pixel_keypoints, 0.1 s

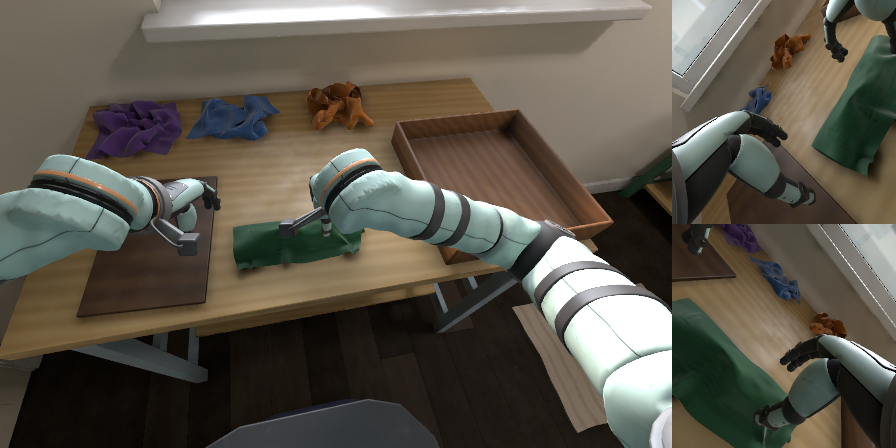R -25 -17 517, -6 54 84, -23 -83 51, 61, tips 13 3 104, 18 76 105, 4 76 105. L -204 1 464, -3 54 84, -12 83 -54, 65, tips 12 0 105, 18 -78 106, 3 -78 105. Base. Camera 488, 5 -54 -84

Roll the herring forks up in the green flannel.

R501412507498517501486453507t500496500i500504500m500504500 L360424535386539526398463533t501505500i500495500m500495500 B500500500
